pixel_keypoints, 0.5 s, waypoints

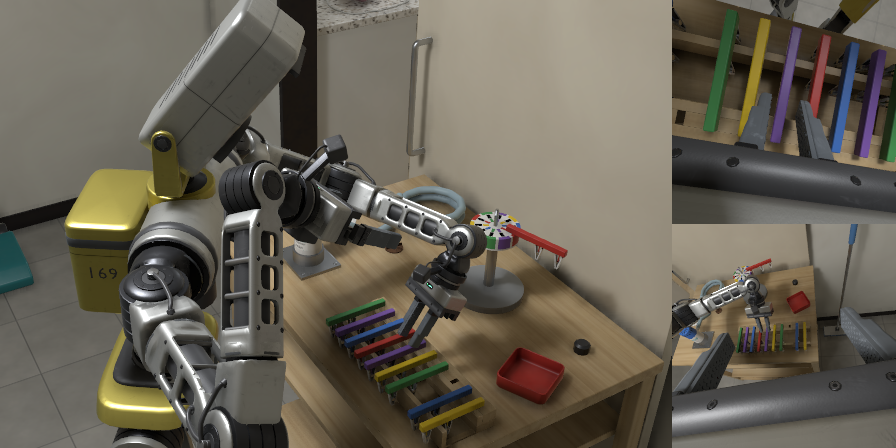R 33 -8 1256, 62 15 77, 64 47 -61, 110. L 139 208 1774, -47 85 25, -50 -48 72, 27. Base. Camera 1236, 1 -83 -55

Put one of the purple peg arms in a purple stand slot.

R465467500 L603604510569677505576687514 B500500500
